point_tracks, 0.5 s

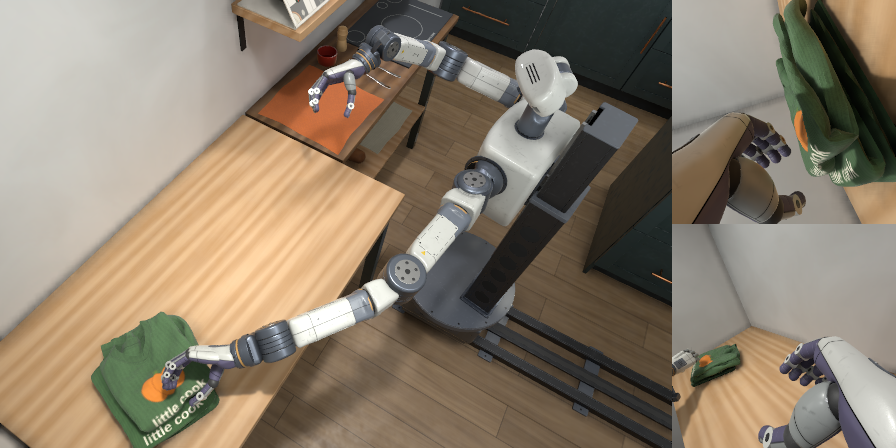R -11 -289 1167, -16 99 1, -98 -16 -13, 62, tips 15 8 124, 21 86 125, 4 85 125, -13 86 122, -28 88 109. L -315 347 960, -55 83 -10, 82 53 -21, 42, tips 15 -18 124, 21 -75 125, 4 -75 125, -12 -77 122, -28 -79 109. Base. Camera 1917, 7 -56 -83
0: (338.6, 61.1, 1.165)
1: (346.8, 111.4, 1.172)
2: (314.7, 105.1, 1.162)
3: (0.015, 0.008, 0.124)
4: (0.021, 0.086, 0.125)
5: (0.004, 0.085, 0.125)
6: (-0.013, 0.086, 0.122)
7: (-0.028, 0.088, 0.109)
10: (216.5, 341.2, 0.972)
11: (194.3, 399.6, 0.953)
12: (171.7, 381.5, 0.966)
13: (0.015, -0.018, 0.124)
14: (0.021, -0.075, 0.125)
15: (0.004, -0.075, 0.125)
16: (-0.012, -0.077, 0.122)
17: (-0.028, -0.079, 0.109)
base: (0.000, 0.000, 0.000)

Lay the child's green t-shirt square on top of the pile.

0: (338.6, 61.0, 1.165)
1: (346.9, 111.4, 1.172)
2: (314.7, 105.1, 1.162)
7: (-0.027, 0.088, 0.109)
10: (216.4, 347.1, 0.992)
11: (194.8, 404.4, 0.974)
12: (172.5, 386.6, 0.987)
15: (0.004, -0.076, 0.125)
16: (-0.012, -0.077, 0.121)
17: (-0.027, -0.078, 0.109)
